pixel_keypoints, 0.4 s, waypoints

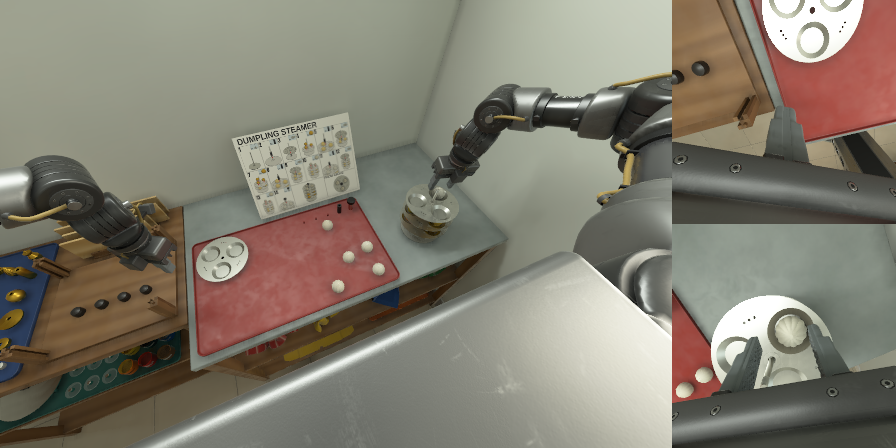R 337 -126 772, -3 40 91, 99 -10 7, 52. L -423 110 607, 0 58 81, 99 11 -9, 0. Base. Head -22 54. Camera 744, 0 -58 -81

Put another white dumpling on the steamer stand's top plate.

R583418467558455469581450474 L301527500337565499327563500 B500500500 E500500
